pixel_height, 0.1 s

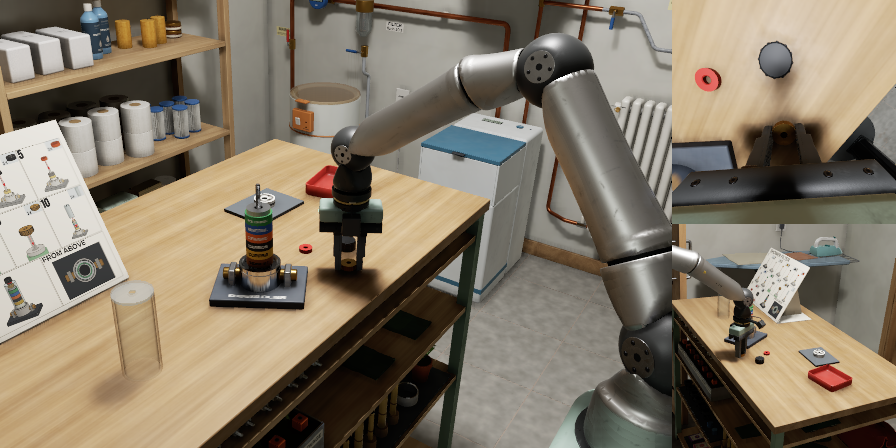R 40 633 1067, 0 100 -1, 100 0 1, 28. Camera 651, 1 46 89, 100 -3 0

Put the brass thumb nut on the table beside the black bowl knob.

R348263015500500500472
